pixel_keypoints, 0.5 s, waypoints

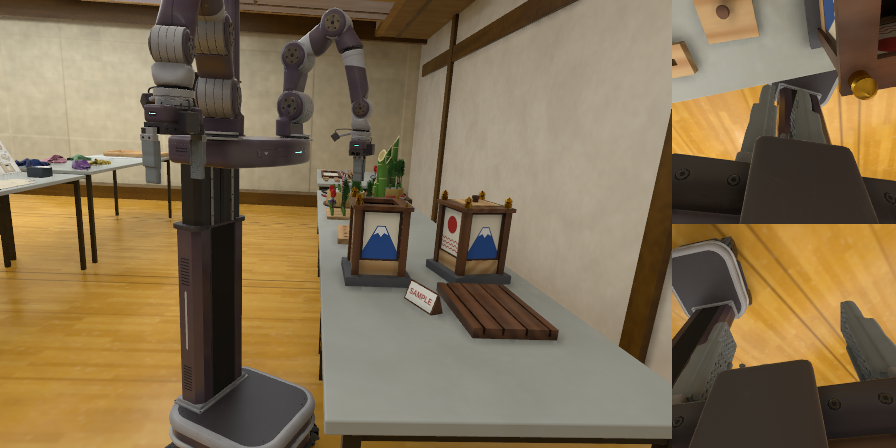R -298 -93 770, -5 97 22, -45 17 -88, 94. L 76 -157 1391, -5 98 21, -35 18 -92, 17. Base. Camera 443, 5 -97 -22

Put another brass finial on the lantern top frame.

R340326500364422500317428500 L526405599522454595526451601 B500500500
